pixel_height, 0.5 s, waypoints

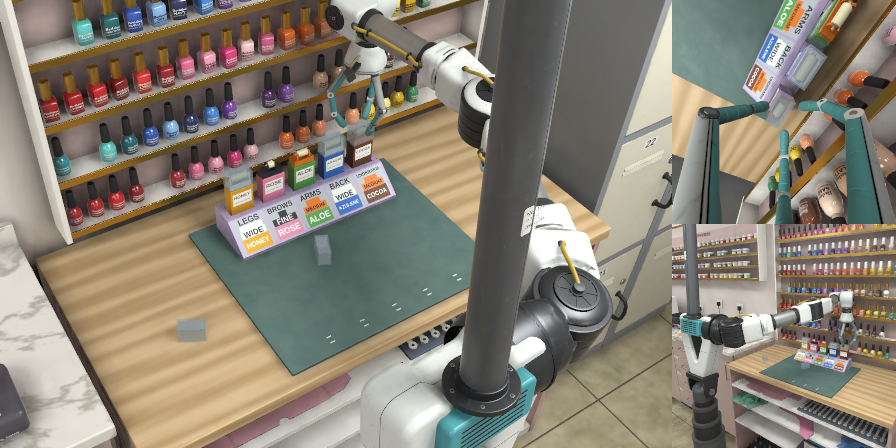R 87 1027 1418, -3 100 4, -57 -4 82, 52, tips 0 -32 200, 28 17 200, -27 17 200. Base. Camera 1192, 2 68 73, 100 -4 0

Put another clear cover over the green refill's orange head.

R349132190500463500499t500500500i500500499m500500500 B500500500
